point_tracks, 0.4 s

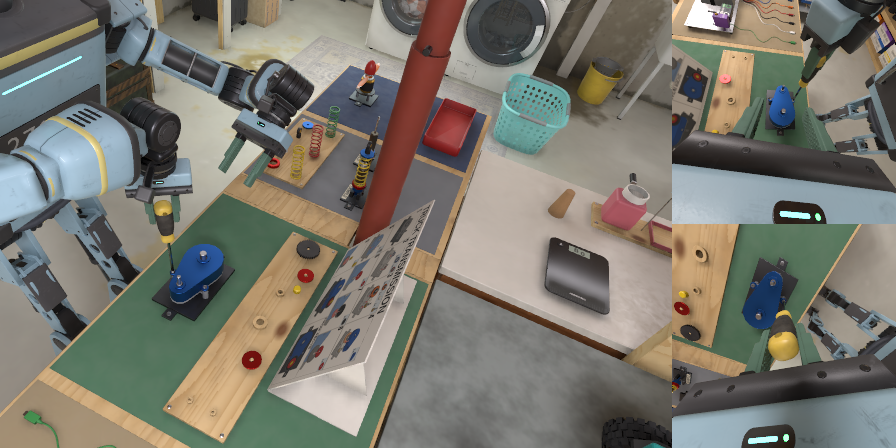R -331 -16 877, -16 69 71, -95 10 -31, 32. L -199 -102 916, -52 85 -8, -83 -48 28, 55. Base. Camera 884, 16 -68 -71
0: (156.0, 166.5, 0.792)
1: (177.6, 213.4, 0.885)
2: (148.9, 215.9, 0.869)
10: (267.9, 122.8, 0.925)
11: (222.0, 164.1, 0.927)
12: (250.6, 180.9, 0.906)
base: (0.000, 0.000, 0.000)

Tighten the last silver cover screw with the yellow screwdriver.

0: (155.5, 165.1, 0.789)
1: (166.0, 210.9, 0.880)
2: (158.1, 216.6, 0.867)
10: (267.9, 122.7, 0.925)
11: (222.0, 164.0, 0.926)
12: (250.6, 180.8, 0.905)
base: (0.000, 0.000, -0.001)
